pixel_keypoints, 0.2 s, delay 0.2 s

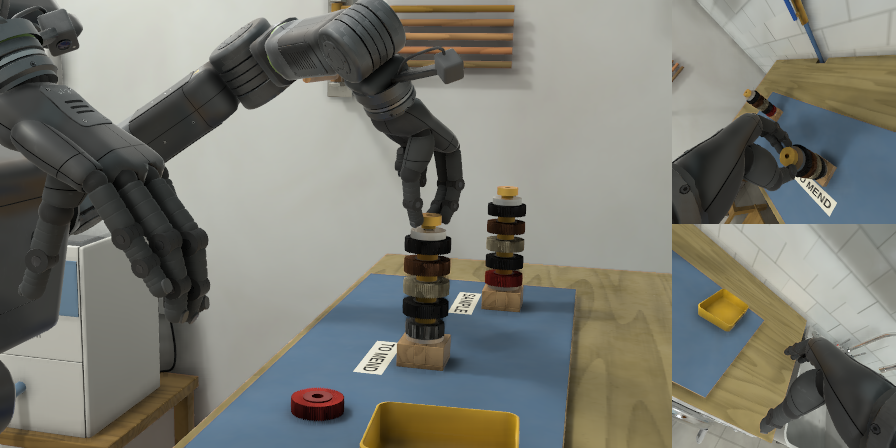R -149 43 594, -1 98 18, 96 6 -26, 96, tips 15 -12 123, 21 106 124, 4 106 125, -13 107 122, -28 104 102. L 107 -13 1038, -1 98 18, -68 12 -72, 24, tips 15 -27 124, 24 -67 125, 6 -65 125, -10 -43 56, -22 -42 51. Camera 1233, 1 -98 -18

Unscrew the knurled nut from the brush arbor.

R271323502201584501356606501 L593327502566481520614483483t500506500i500495500m500494500r500503505l500502504
